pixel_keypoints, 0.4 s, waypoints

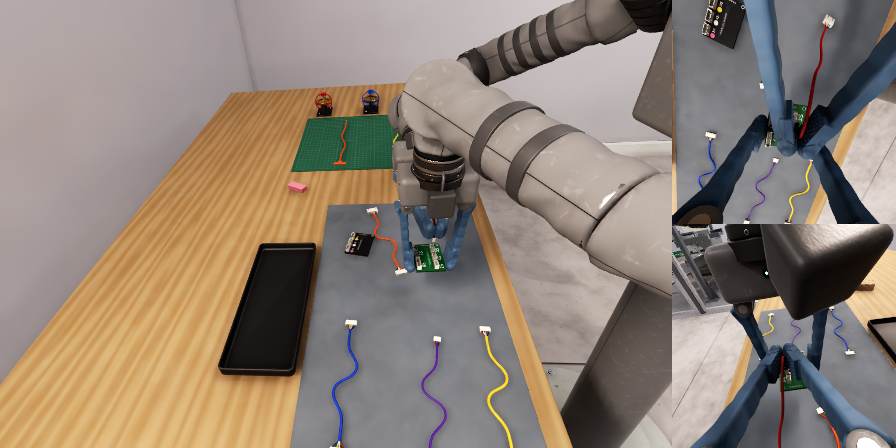R 149 6 601, 1 86 -52, -100 5 7, 0. L 143 52 609, 8 76 64, 100 -5 -7, 43. Camera 501, -8 -79 -61

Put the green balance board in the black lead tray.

R586412505 L592468472605561477569564476
